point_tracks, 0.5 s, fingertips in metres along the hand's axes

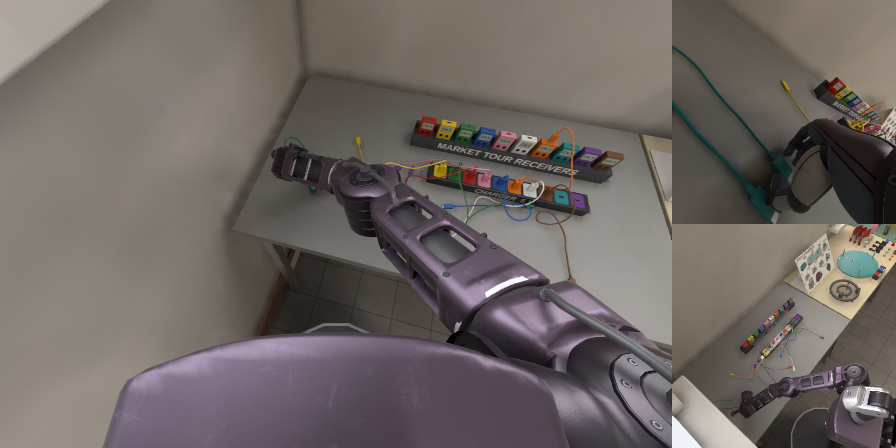R -31 -114 768, 2 44 90, 80 -55 25, 15, tips 14 20 91, 14 59 92, 5 37 62, -8 34 55, -18 33 50. Base. Head 0 63. Camera 1434, 0 -45 -89
0: (321.4, 155.2, 0.660)
1: (319.2, 186.4, 0.763)
2: (329.1, 180.1, 0.772)
3 thumb: (0.014, 0.020, 0.091)
4 index: (0.014, 0.059, 0.092)
5 middle: (0.005, 0.037, 0.062)
6 ring: (-0.008, 0.034, 0.055)
7 little: (-0.018, 0.033, 0.050)
base: (0.000, 0.000, 0.000)
head: (-0.001, 1.099)

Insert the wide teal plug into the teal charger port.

0: (321.3, 155.7, 0.661)
1: (320.4, 186.0, 0.765)
2: (328.0, 181.1, 0.772)
3 thumb: (0.014, 0.022, 0.091)
4 index: (0.015, 0.049, 0.092)
6 ring: (-0.008, 0.034, 0.056)
head: (0.002, 1.098)
